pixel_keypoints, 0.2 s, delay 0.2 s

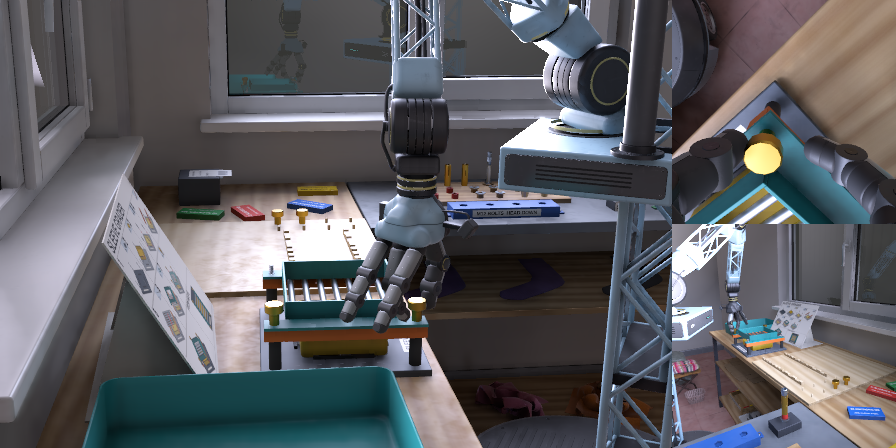R 120 122 1410, 0 96 29, -64 22 -73, 42, tips 0 -39 177, 30 124 157, 0 26 178, -30 125 157. Base. Camera 627, 0 -96 -28

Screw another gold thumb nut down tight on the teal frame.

R591499519597601514579613521t500512498m500501500r500500500 B500500502
